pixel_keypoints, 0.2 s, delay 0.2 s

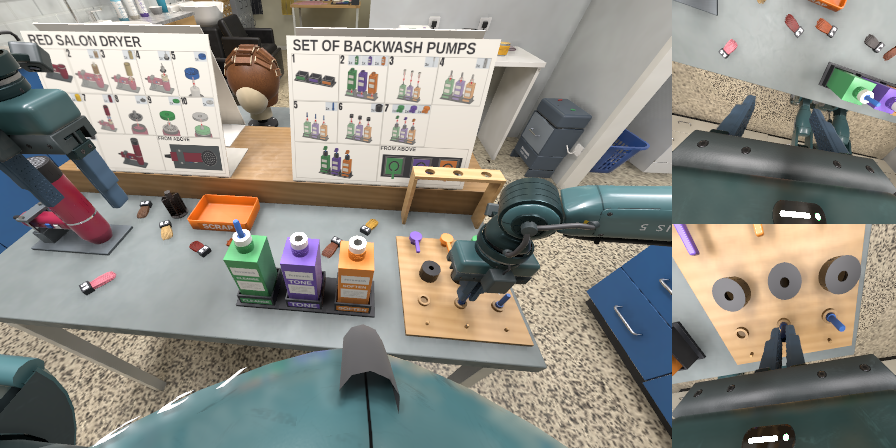R 241 126 468, 1 70 72, 100 5 -6, 8. L -323 -36 325, 0 69 72, 100 2 -2, 76. Base. Head 5 46. Camera 465, 0 -69 -72

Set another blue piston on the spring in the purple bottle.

R665526454627590462639592463 B500500500
